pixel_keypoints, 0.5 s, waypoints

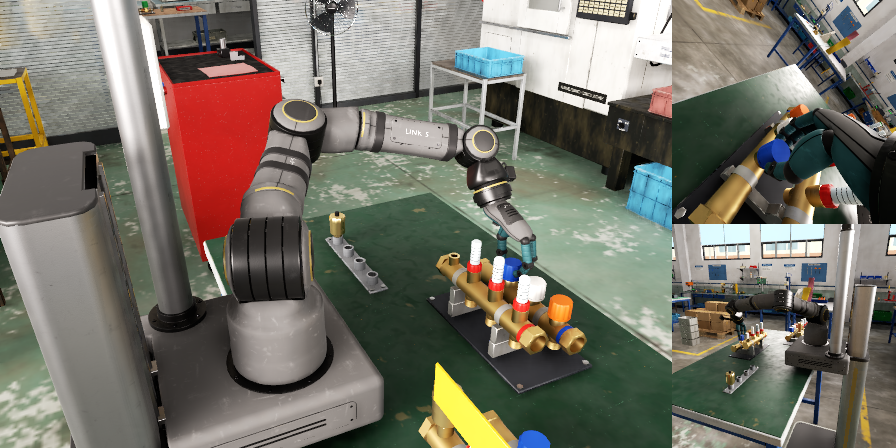R 309 72 961, 4 88 47, 46 40 -79, 27, tips 12 18 104, 20 57 105, 5 57 105. Base. Camera 620, -4 -89 -46

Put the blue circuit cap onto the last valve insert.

R681468503673554496673567506t502524492i498488496m500487495
